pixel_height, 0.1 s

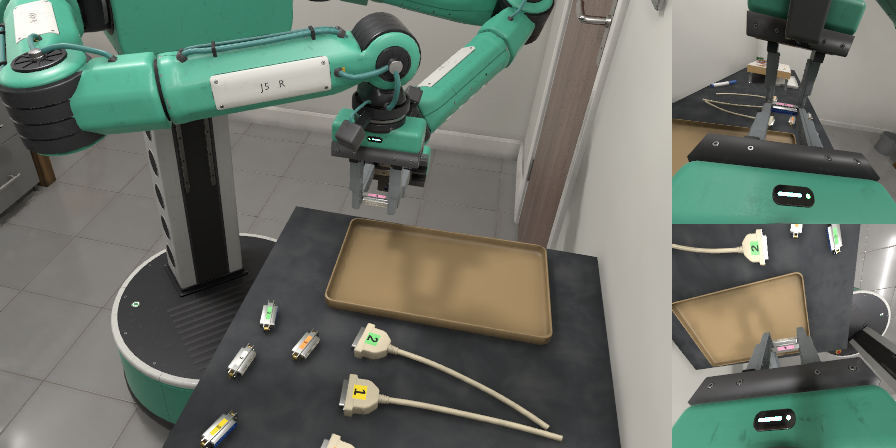R 60 466 672, 0 100 -1, -97 0 26, 37. L 68 477 702, -26 0 -97, -97 0 26, 38. Camera 609, 1 60 80, 100 -2 0

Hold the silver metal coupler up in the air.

R374199143501500500463 L377195132500500499462
